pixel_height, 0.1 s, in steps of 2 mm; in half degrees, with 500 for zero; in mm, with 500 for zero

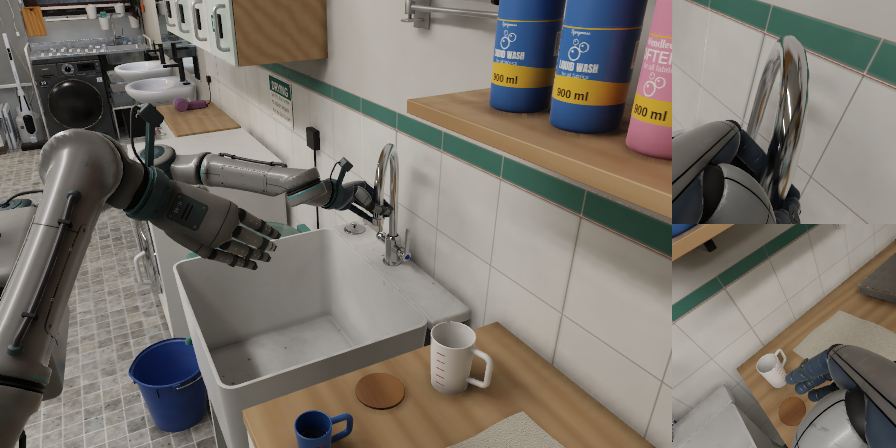R -144 317 666, 17 56 81, 87 30 -38, 93, tips 15 -10 122, 21 103 119, 4 105 123, -13 105 119, -28 101 98. L 103 496 1081, 82 56 -9, -11 0 -99, 0, tips 17 -43 117, 20 -53 121, 4 -52 120, -13 -60 119, -28 -55 107. Camera 1593, -1 44 90, 100 3 0

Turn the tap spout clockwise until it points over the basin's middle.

R236220638500500500500 L371207549500507500500t499502502i500505498m500500501r501501500l501501500
